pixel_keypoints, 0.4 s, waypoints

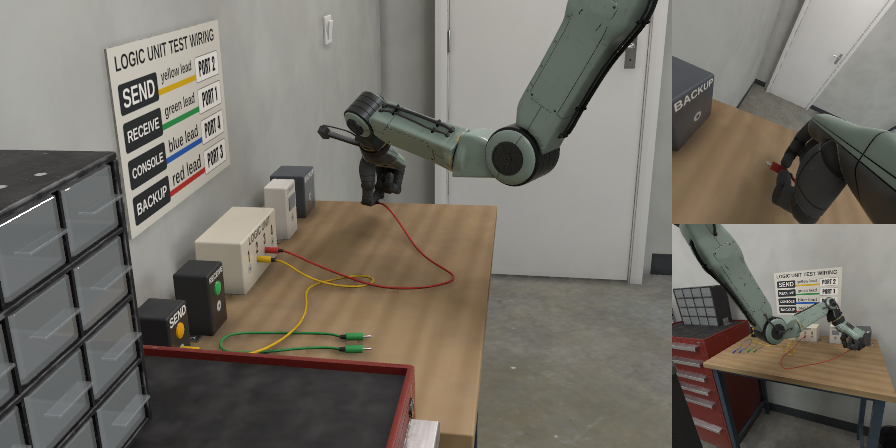R 84 -42 1736, -7 93 37, 47 -29 83, 0, tips 22 43 129, 25 67 131, 8 54 76, -13 52 67. Base. Camera 1438, -4 -94 -33

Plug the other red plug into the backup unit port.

R534389532527467530530462531t504524486i505479485m500500501r500500500 B500500500
